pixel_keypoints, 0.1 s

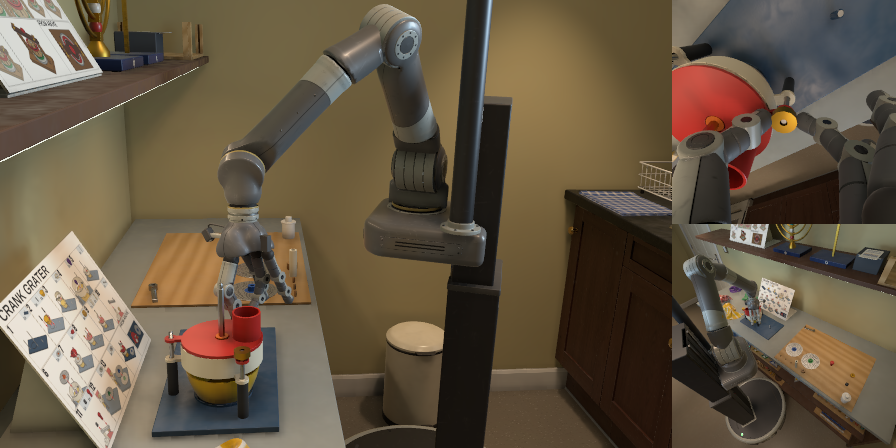R -183 165 1264, -1 98 18, 55 -14 82, 25, tips 0 -25 176, 30 95 176, 0 23 178, -30 104 173. Base. Camera 672, 3 -96 -28

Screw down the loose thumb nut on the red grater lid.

R409535501403627496415617504t500498500i500500500m500502500r500498500 B500500500
